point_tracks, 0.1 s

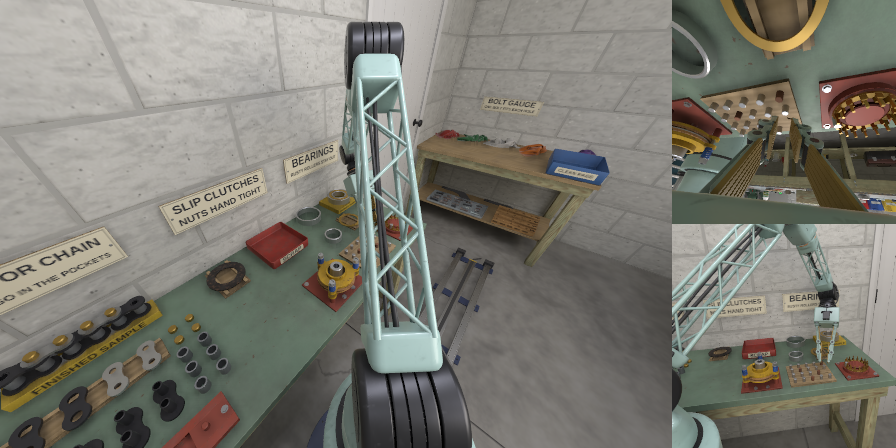R 167 17 969, 30 95 2, 89 -28 36, 25. Base. Camera 670, 0 -79 -61
0: (365.3, 200.5, 0.967)
1: (369.2, 228.5, 0.960)
2: (377.8, 225.5, 0.977)
base: (0.000, 0.000, 0.000)

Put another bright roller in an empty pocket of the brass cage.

0: (365.2, 202.1, 0.970)
1: (369.1, 230.0, 0.964)
2: (377.6, 227.0, 0.981)
